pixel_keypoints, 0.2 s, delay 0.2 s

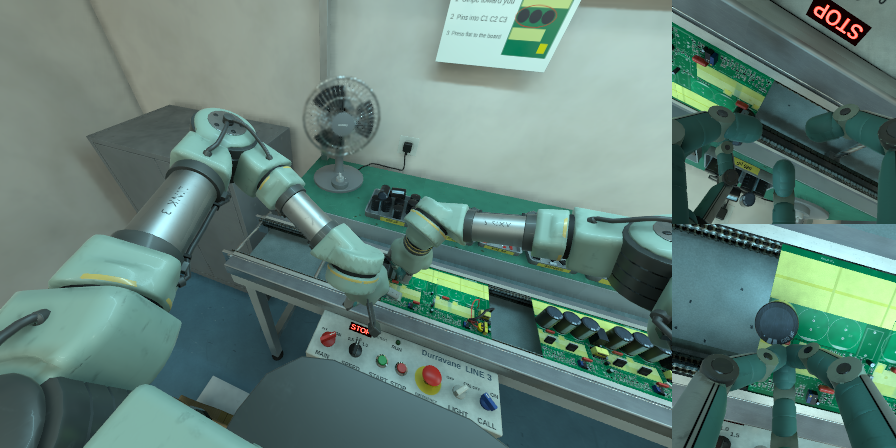R 169 123 667, -2 54 84, 80 51 -31, 0, tips 0 -4 146, 4 5 147, -6 4 146. L 83 155 600, 23 38 89, -76 65 -8, 36, tips 0 26 133, 23 -13 132, -22 -13 133. Base. Head 22 42. Camera 669, 3 -73 -68

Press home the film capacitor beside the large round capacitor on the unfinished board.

R572509545558551519564557517t500499499i497499498m501500499 L527582499526607500542586499t500500500i500500500m500500500 B500500500 E500500
